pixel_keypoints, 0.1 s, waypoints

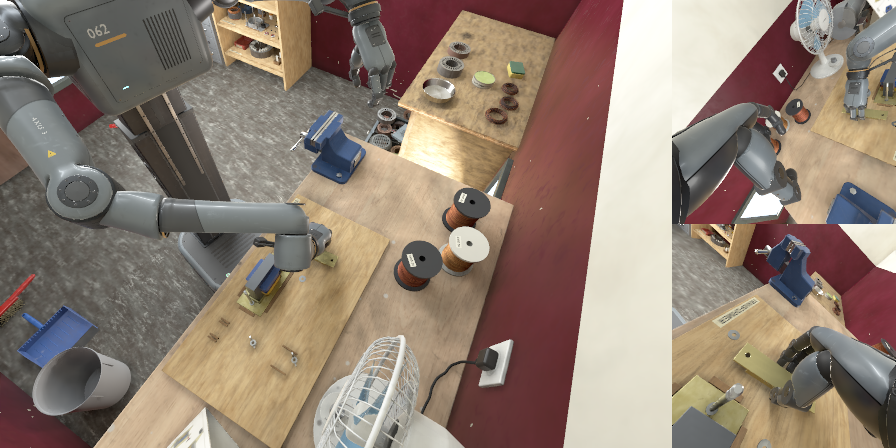R -65 68 841, -5 51 86, 44 -76 48, 33, tips 17 21 124, 26 70 126, 6 71 125, -13 40 67. L 67 -292 705, -5 51 86, -52 -75 41, 35, tips 17 -11 112, 27 -82 114, 6 -44 75, -13 -40 67. Camera 790, 5 -51 -86

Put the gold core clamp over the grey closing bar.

R474502494471543499478528490t502525493i499488497m500488496r500500497 L537226499523297498534315502t500499499i500501500m500500500r500500500
